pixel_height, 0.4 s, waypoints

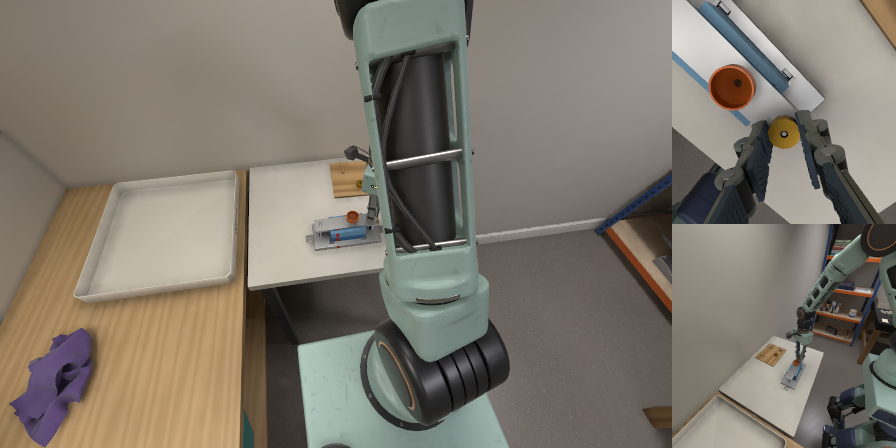R 100 624 458, -1 100 -1, 35 1 94, 25. Base. Camera 713, 0 83 56, 100 0 0

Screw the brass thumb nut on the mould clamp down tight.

R373212088499607499475
